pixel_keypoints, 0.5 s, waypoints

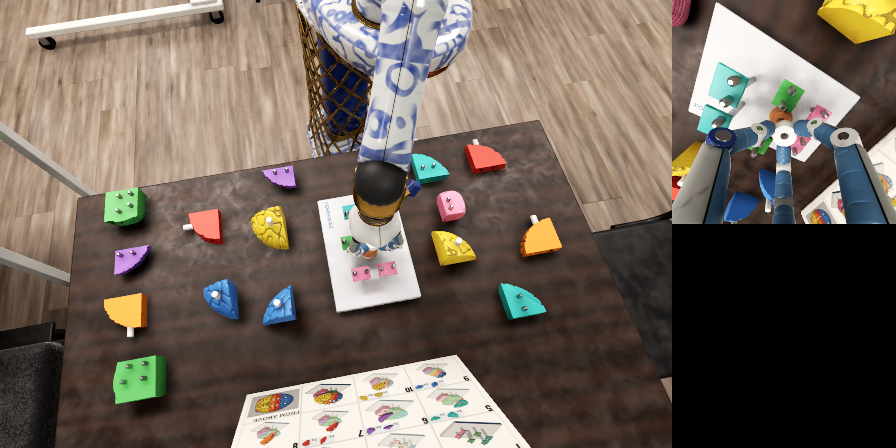R 70 35 758, 4 38 92, 17 91 -38, 23, tips 0 -20 146, 18 10 146, -16 9 146. Base. Camera 1566, -3 -38 -92

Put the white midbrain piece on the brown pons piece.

R537489509532516504535535512t500514493i482489490m518490490 B500500500
